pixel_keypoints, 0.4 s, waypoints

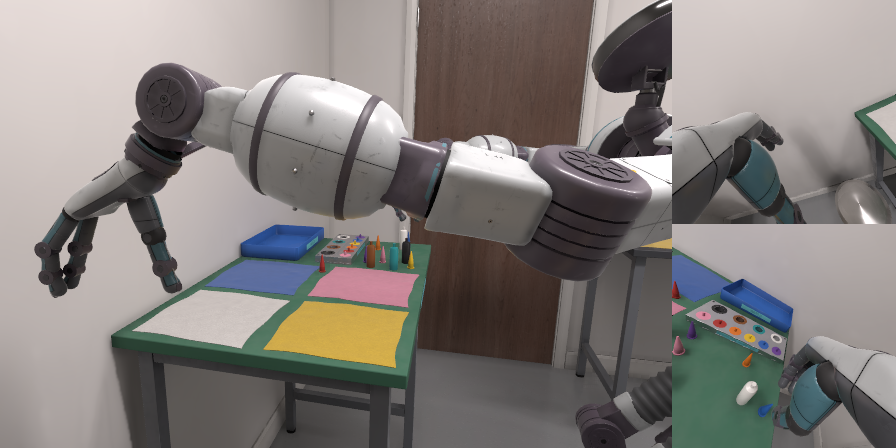R 260 -28 1570, 0 98 20, -91 -8 40, 31, tips 22 32 153, 30 83 155, 6 84 154. L -288 74 588, 0 98 21, 100 1 -5, 119, tips 21 13 152, 30 -130 154, 6 -130 154. Base. Camera 413, 0 -98 -21

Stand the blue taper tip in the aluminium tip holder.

R573443503578495503565493503t500500500i500501500m500500500 B500500500
